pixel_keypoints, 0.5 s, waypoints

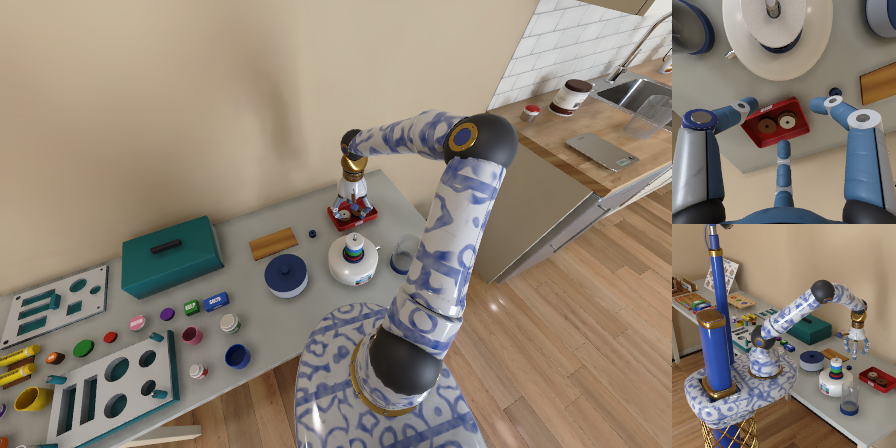R 47 -46 845, -1 61 79, -88 -38 29, 67, tips 0 -41 147, 36 21 146, -36 21 147. Base. Head -17 53. Camera 831, 0 -61 -80

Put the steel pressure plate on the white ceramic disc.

R509440685514486655503461678t500500500i500499500m500500500 B500500500
